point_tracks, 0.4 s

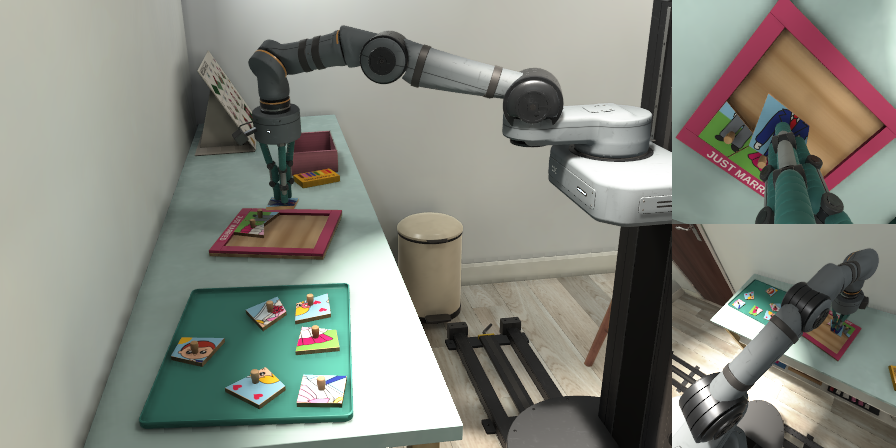R -117 -65 1543, 4 88 48, 96 9 -25, 12. Base. Camera 614, -5 -92 -38
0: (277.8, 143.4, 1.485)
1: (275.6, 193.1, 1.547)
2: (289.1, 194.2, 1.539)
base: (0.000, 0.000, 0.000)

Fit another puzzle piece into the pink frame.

0: (284.7, 144.7, 1.529)
1: (285.2, 192.9, 1.590)
2: (292.2, 194.7, 1.580)
